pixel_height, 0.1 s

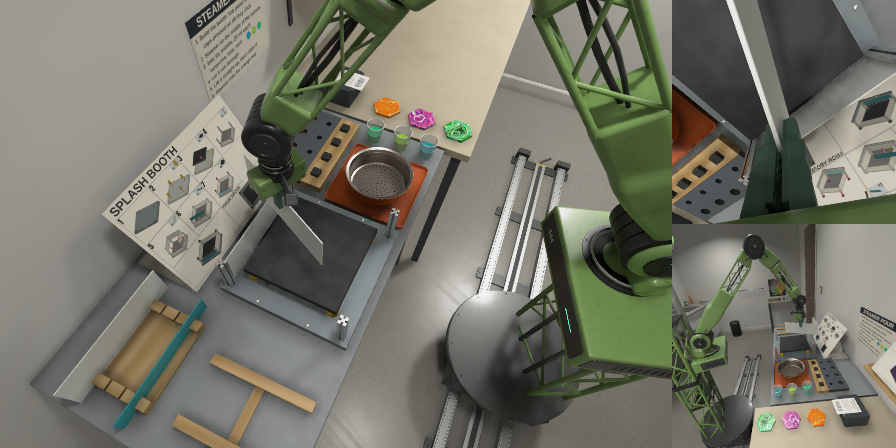R -112 720 505, -3 100 1, -78 -2 -63, 2. Base. Camera 938, 1 84 54, 100 -2 0

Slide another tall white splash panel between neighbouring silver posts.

R303190219501481499498 B500500500
